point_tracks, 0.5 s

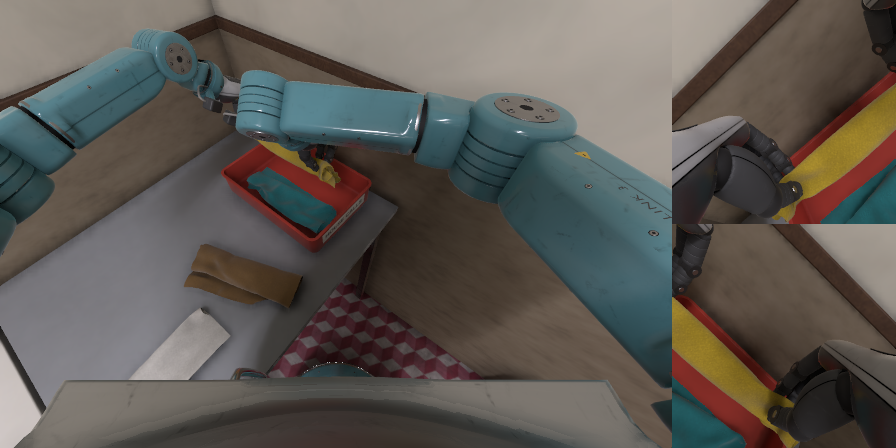R -39 -125 541, 0 51 86, 59 -69 41, 1, tips 15 41 123, 22 57 124, 4 57 124. L -179 -219 602, 4 53 84, -62 67 -40, 2, tips 17 -40 123, 21 -57 125, 4 -58 124. Base. Head 0 57. Camera 555, 0 -54 -84
0: (311.9, 113.2, 0.438)
1: (313.0, 166.5, 0.537)
2: (319.2, 160.5, 0.546)
3: (0.015, 0.041, 0.123)
4: (0.022, 0.057, 0.124)
5: (0.004, 0.057, 0.124)
10: (239.9, 76.8, 0.501)
11: (254.5, 131.4, 0.598)
12: (261.4, 126.5, 0.606)
13: (0.017, -0.040, 0.123)
14: (0.021, -0.057, 0.125)
15: (0.004, -0.058, 0.124)
base: (0.000, 0.000, 0.000)
head: (-0.001, 1.000)

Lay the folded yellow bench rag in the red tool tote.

0: (317.1, 132.3, 0.477)
1: (317.5, 178.3, 0.576)
2: (322.9, 172.7, 0.585)
3: (0.017, 0.051, 0.119)
4: (0.020, 0.050, 0.121)
5: (0.004, 0.055, 0.123)
10: (250.5, 95.6, 0.540)
11: (262.8, 143.7, 0.638)
12: (268.7, 139.3, 0.646)
13: (0.016, -0.050, 0.119)
14: (0.021, -0.049, 0.122)
15: (0.004, -0.055, 0.123)
